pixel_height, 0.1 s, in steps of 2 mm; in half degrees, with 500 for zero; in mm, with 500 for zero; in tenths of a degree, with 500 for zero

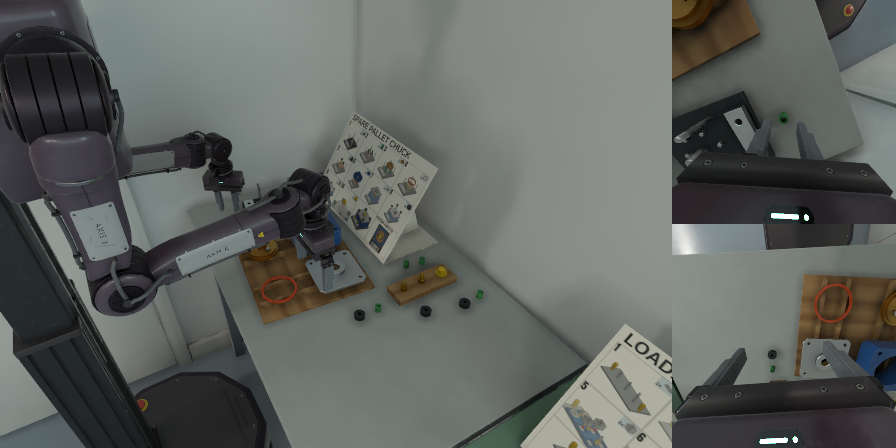R -61 664 701, 0 100 0, -51 0 86, 110. L -347 785 1110, 0 100 0, -100 0 10, 36. Base. Camera 1590, -1 61 79, 100 2 0

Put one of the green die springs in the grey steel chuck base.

R313268463500500500500 L229210394500500500500
